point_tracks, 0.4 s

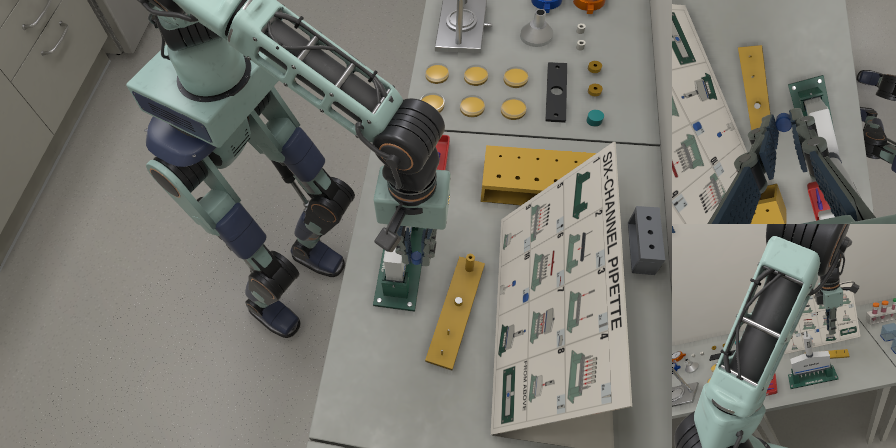R 125 44 956, 14 53 84, -97 -10 22, 17. Base. Camera 1079, -13 -52 -85
0: (412.6, 209.6, 0.855)
1: (427.1, 252.7, 0.952)
2: (403.6, 250.1, 0.960)
base: (0.000, 0.000, 0.000)

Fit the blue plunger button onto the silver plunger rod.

0: (396.7, 138.2, 0.835)
1: (410.3, 188.8, 0.933)
2: (391.4, 187.2, 0.940)
